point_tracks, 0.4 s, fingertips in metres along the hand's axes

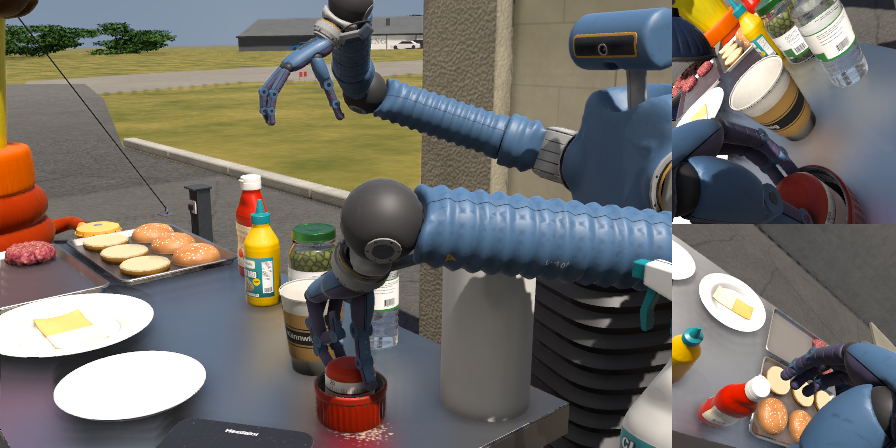R -58 -208 1376, 2 97 25, -96 9 -28, 116, tips 15 -27 139, 23 111 142, 6 111 142, -11 111 137. L 20 176 874, 8 96 29, 56 20 -81, 58, tips 15 -6 144, 24 -78 142, 5 -79 142, -10 -36 58. Camera 456, -2 -97 -25
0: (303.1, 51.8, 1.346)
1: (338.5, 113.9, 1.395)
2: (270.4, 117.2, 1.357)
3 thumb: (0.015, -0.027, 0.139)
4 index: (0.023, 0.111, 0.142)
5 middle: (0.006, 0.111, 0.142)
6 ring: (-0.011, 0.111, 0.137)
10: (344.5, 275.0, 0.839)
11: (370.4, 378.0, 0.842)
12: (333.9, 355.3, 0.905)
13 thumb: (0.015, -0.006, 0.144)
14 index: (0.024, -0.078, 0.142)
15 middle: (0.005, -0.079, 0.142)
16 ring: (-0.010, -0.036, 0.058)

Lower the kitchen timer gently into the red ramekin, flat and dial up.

0: (302.9, 52.2, 1.346)
1: (338.3, 114.3, 1.395)
2: (270.2, 117.7, 1.357)
10: (344.4, 277.3, 0.840)
11: (366.6, 377.8, 0.849)
12: (337.1, 359.4, 0.900)
13 thumb: (0.016, -0.025, 0.146)
14 index: (0.023, -0.068, 0.141)
15 middle: (0.005, -0.068, 0.140)
16 ring: (-0.010, -0.036, 0.057)
